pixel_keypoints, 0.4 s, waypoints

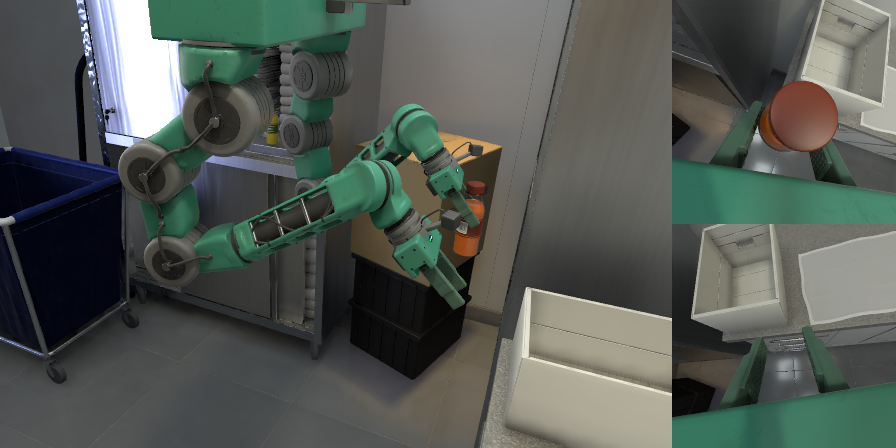R 210 122 832, 64 76 14, -28 40 -87, 46. L 306 -12 1078, 58 79 18, -28 40 -87, 54. Base. Camera 729, 4 -90 -43

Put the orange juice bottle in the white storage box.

R579526501623590501621621501 L608423501637498503638481498 B501471453
